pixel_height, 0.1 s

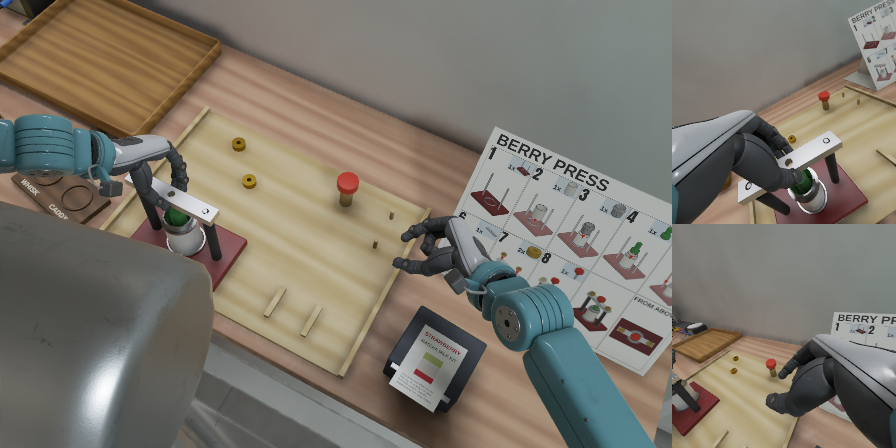R 137 735 402, -71 67 23, 31 0 95, 15, tips 15 25 125, 15 68 126, 7 44 74. L -215 784 520, 28 95 -15, -47 0 -88, 22, tips 15 -26 125, 21 -63 126, 4 -63 126. Camera 960, 4 86 51, 100 -5 0

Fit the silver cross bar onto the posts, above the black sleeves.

R405248225500500500501t500500500i500500500m499500500 L172194170500500500485t501488497i500507498m500503499
